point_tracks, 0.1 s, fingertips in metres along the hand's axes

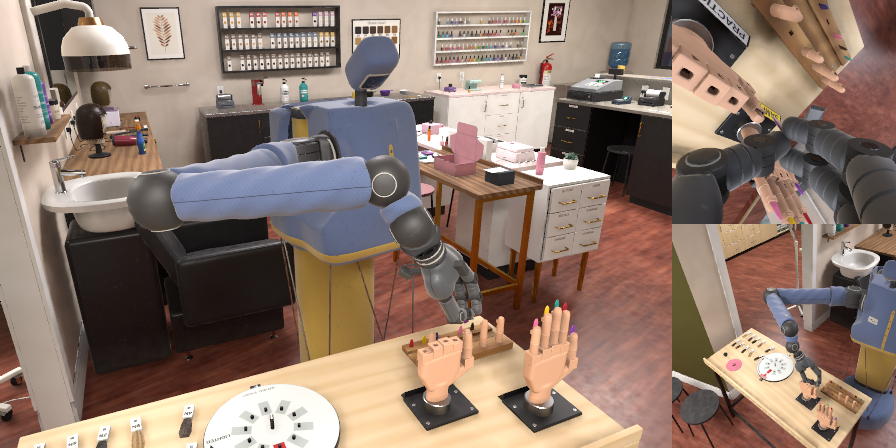R 271 176 1016, 52 65 55, 32 -75 58, 0, tips 0 -6 176, 15 7 177, -15 6 177. Base. Camera 767, -2 -93 -36
0: (443.5, 274.0, 0.950)
1: (466.0, 312.8, 1.011)
2: (467.6, 304.6, 1.022)
3 thumb: (0.000, -0.006, 0.176)
4 index: (0.015, 0.007, 0.177)
5 middle: (-0.015, 0.006, 0.177)
base: (0.000, 0.000, 0.000)

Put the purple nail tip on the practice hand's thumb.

0: (444.3, 283.0, 0.950)
1: (466.7, 321.6, 1.010)
2: (468.4, 313.3, 1.022)
3 thumb: (0.000, 0.001, 0.172)
4 index: (0.015, 0.001, 0.175)
5 middle: (-0.015, 0.002, 0.174)
